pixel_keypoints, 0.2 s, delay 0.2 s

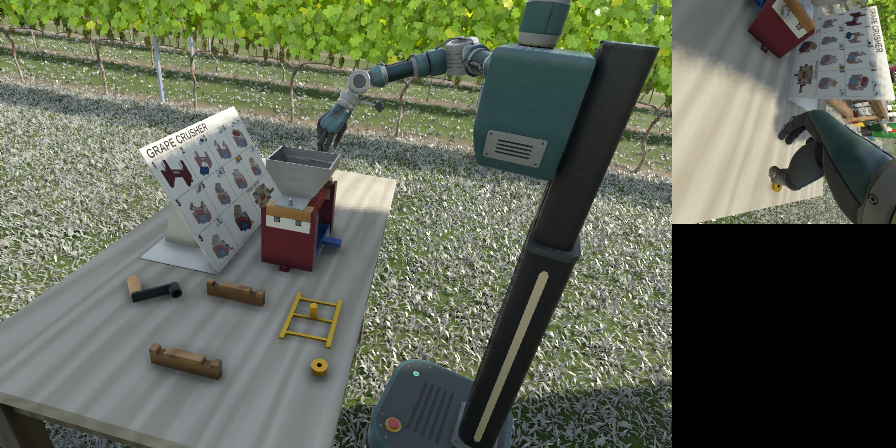R -19 -253 1321, -21 66 72, -59 50 -63, 44, tips 15 17 124, 24 76 125, 6 77 126, -10 40 66, -21 39 60. Base. Camera 1325, 8 -87 -48

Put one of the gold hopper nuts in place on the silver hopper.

R492343531495383529478391534t500500500i500500500m500500500r500500501l500500501 B500500500
